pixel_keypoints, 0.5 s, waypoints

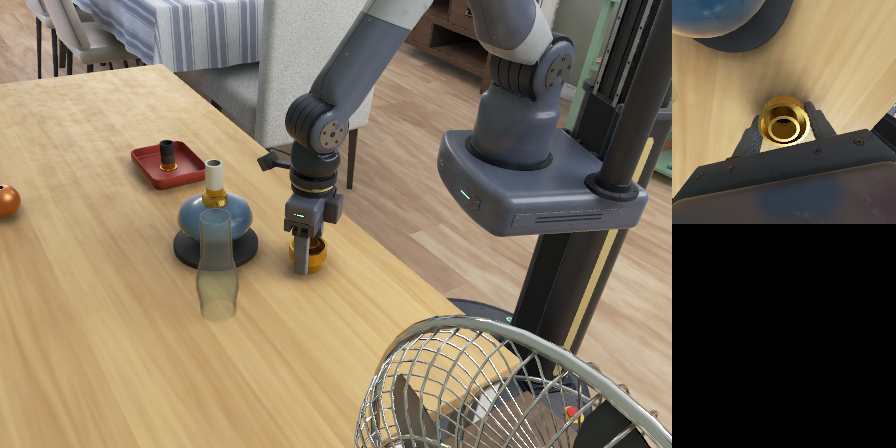R -44 48 954, -8 83 55, 28 -51 81, 58. Base. Camera 1346, 8 -83 -55

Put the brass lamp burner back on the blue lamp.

R446295413434429420452397418
